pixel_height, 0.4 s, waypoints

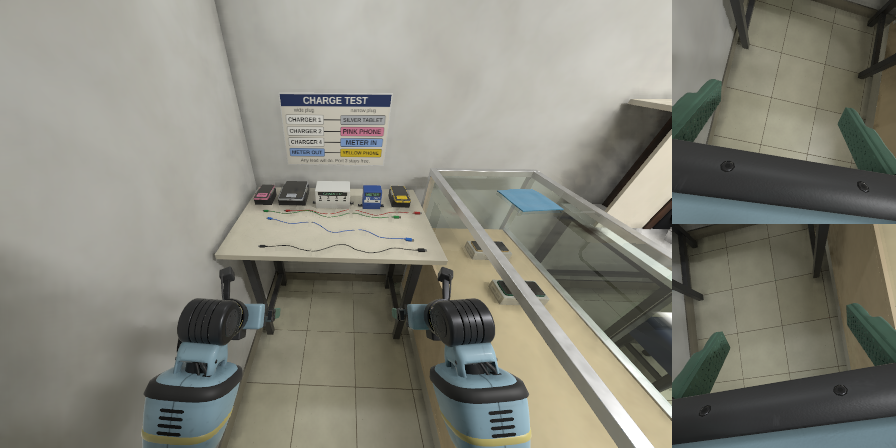R 208 523 336, 1 80 59, 100 -1 0, 110. L -208 524 338, 0 80 60, 100 1 -1, 110. Base. Camera 632, 0 59 81, 100 0 0

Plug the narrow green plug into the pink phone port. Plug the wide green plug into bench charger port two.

R418312110500500500500 L252311109500500500500 B590507492
